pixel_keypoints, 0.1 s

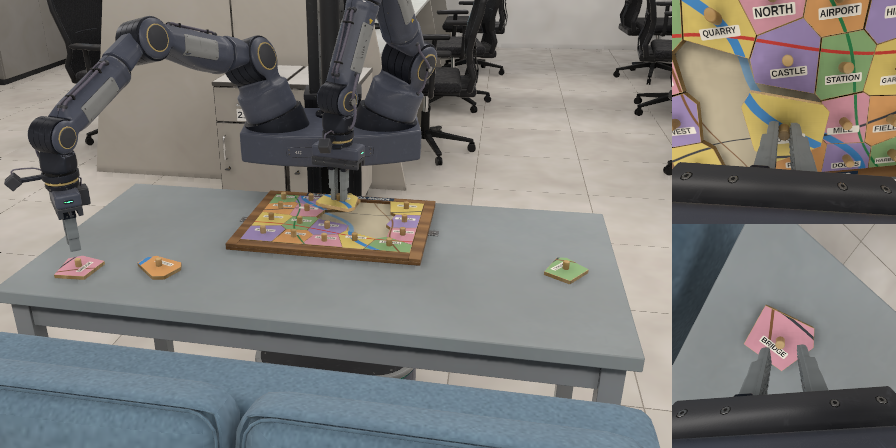R -533 35 1441, 2 91 41, -47 -36 81, 29. L 7 -67 1630, 2 91 41, -91 -15 38, 12. Base. Camera 1450, -2 -91 -41

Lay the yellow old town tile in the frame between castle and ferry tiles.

R228442500 L501382501498456500507458501 B500500500
